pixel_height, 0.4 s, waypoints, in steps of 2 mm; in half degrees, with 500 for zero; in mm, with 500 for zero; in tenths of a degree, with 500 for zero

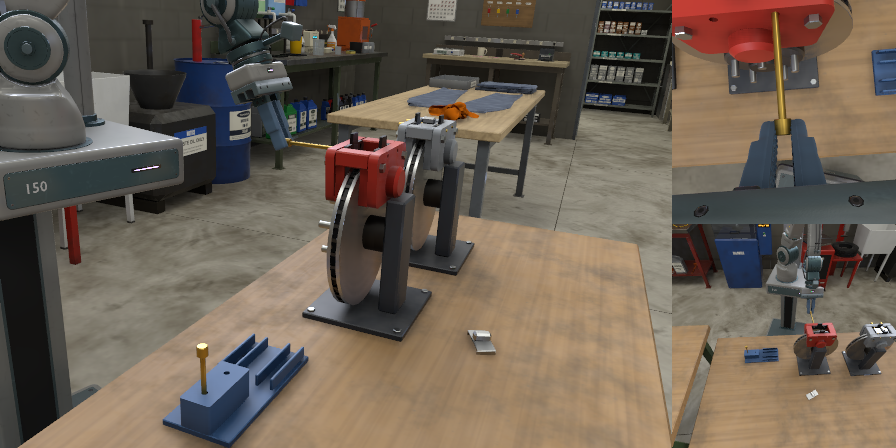R -76 181 937, 40 90 -17, -39 0 -92, 11. Base. Camera 1195, 2 32 95, 100 -5 0

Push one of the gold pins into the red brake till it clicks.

R304142507500500500490 B500500500
